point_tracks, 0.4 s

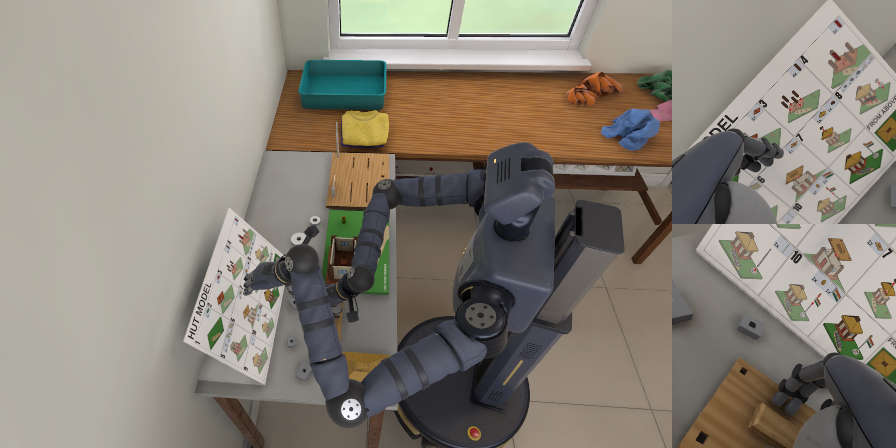R -31 280 1286, 4 64 77, -100 -2 7, 37, tips 15 21 124, 24 73 125, 6 73 125, -10 40 66, -22 39 59. L -159 168 1096, 4 64 77, 94 23 -24, 96, tips 15 12 123, 21 -106 124, 4 -106 125, -13 -107 122, -28 -104 102. Base. Camera 1187, -4 -64 -77
0: (322.4, 295.3, 1.194)
1: (334.2, 315.8, 1.284)
2: (315.4, 315.1, 1.288)
3: (0.015, 0.021, 0.124)
4: (0.024, 0.073, 0.125)
5: (0.006, 0.073, 0.125)
6: (-0.010, 0.040, 0.066)
7: (-0.022, 0.039, 0.059)
10: (265.9, 261.6, 1.004)
11: (294.1, 294.1, 1.082)
12: (253.4, 282.0, 1.110)
13: (0.015, 0.012, 0.123)
14: (0.021, -0.106, 0.124)
15: (0.004, -0.106, 0.125)
16: (-0.013, -0.107, 0.122)
17: (-0.028, -0.104, 0.102)
base: (0.000, 0.000, 0.000)

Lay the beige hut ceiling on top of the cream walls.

0: (322.4, 295.2, 1.194)
1: (331.6, 315.6, 1.285)
2: (317.9, 315.1, 1.287)
3: (0.015, 0.027, 0.124)
4: (0.024, 0.064, 0.125)
5: (0.006, 0.064, 0.125)
7: (-0.021, 0.039, 0.059)
10: (266.0, 261.6, 1.004)
11: (294.2, 294.1, 1.082)
12: (253.5, 282.0, 1.110)
